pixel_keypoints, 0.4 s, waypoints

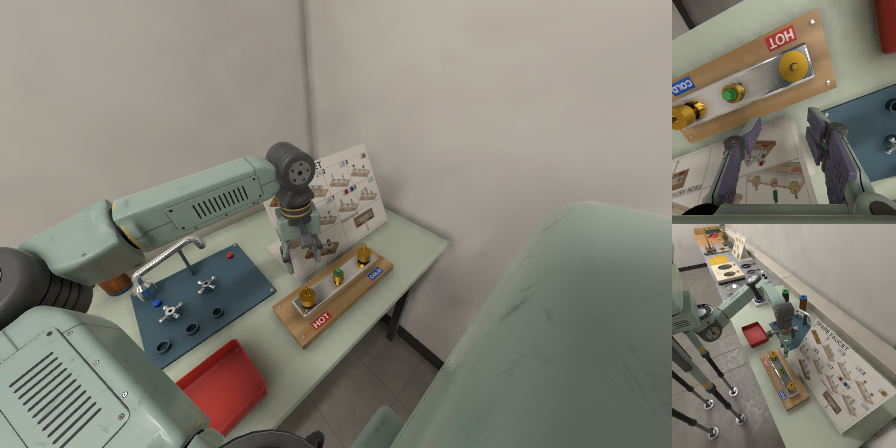R -80 87 552, 0 77 64, -94 23 -27, 58. Base. Camera 534, 0 -78 -63

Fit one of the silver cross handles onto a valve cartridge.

R390500510421550511388563505 B500500500
